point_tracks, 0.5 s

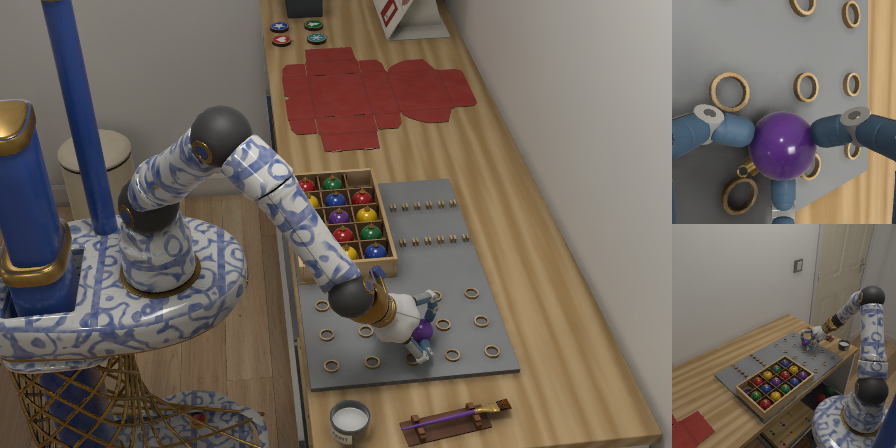R 159 198 1586, 53 33 78, 83 -2 -56, 41, tips 0 -30 133, 25 13 133, -23 13 132. Base. Camera 1191, 0 -78 -63
0: (389.7, 314.6, 1.493)
1: (407.0, 329.9, 1.603)
2: (436.2, 331.6, 1.569)
3: (0.000, -0.030, 0.133)
4: (0.025, 0.013, 0.133)
5: (-0.023, 0.013, 0.132)
base: (0.000, 0.000, 0.000)

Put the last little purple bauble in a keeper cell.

0: (403.1, 275.1, 1.478)
1: (405.9, 308.7, 1.579)
2: (429.5, 312.3, 1.560)
3: (0.000, -0.027, 0.131)
4: (0.018, 0.011, 0.130)
5: (-0.017, 0.010, 0.129)
